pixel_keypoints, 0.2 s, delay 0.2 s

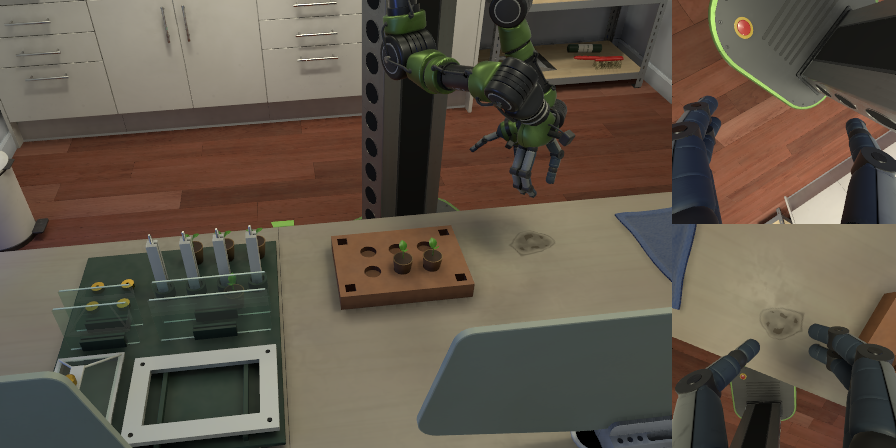R 413 -84 1246, 16 88 45, -82 38 -43, 50, tips 0 -34 145, 12 33 147, -12 33 146. L 505 -206 1946, -29 65 70, -87 -48 9, 126, tips 0 75 145, 12 -74 147, -12 -74 147. Base. Camera 1640, -3 -78 -63

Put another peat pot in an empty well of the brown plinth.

R651357500668435494636448502t500500500i500500500m500500500 L675359500636386500677418500
